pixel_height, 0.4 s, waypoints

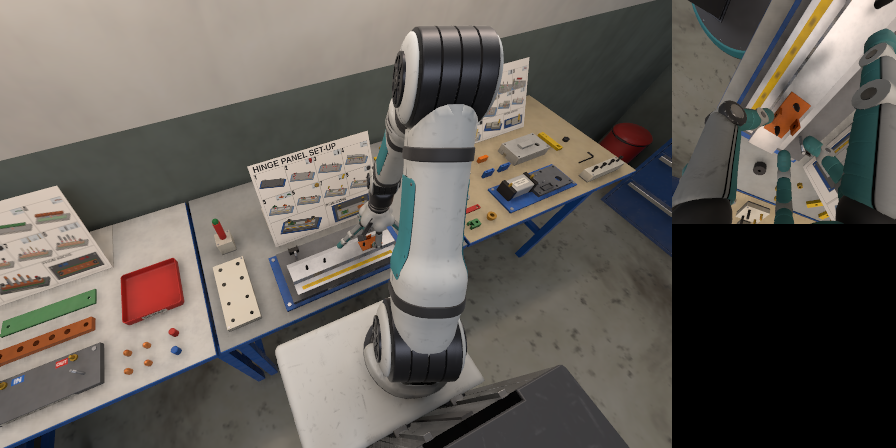R 119 796 505, 0 100 0, -10 0 99, 49, tips 0 -33 147, 111 -36 131, 20 27 146, -19 26 146, -111 -36 131. Base. Head -23 55. Camera 918, 0 82 57, 100 0 0

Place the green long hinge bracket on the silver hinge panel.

R378202284500500500501t500500500i502499498m499501500r500500500l498500498 B500500500
